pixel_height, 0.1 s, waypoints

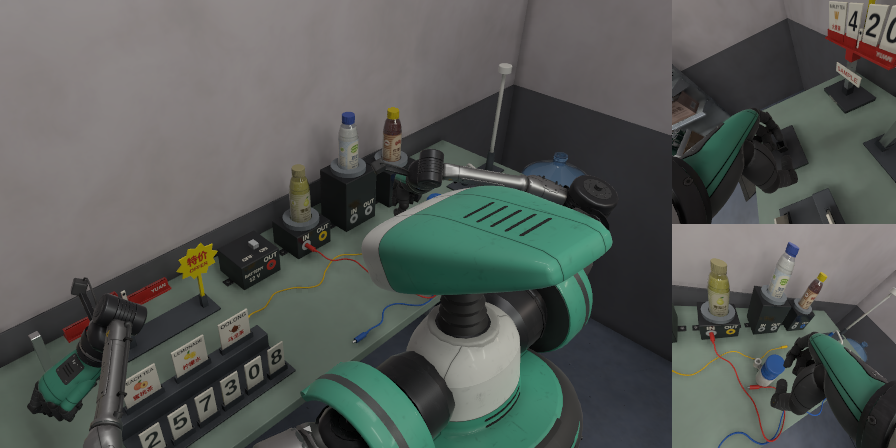R 131 785 1140, -20 98 6, 1 -6 100, 10, tips 17 27 105, 19 61 105, 6 44 73, -10 40 65, -21 39 59. L -469 830 641, -20 96 21, 72 0 69, 14, tips 18 -26 106, 17 -68 108, 6 -43 74, -10 -40 66, -21 -39 60. Base. Camera 1012, -1 58 81, 100 1 0

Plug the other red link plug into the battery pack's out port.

R410225166499526507504t500500502i498506503m500500502r500500501l500501501 L067400181500500501501t500500501i500500500m500500500r500500500l499500500 B500499500
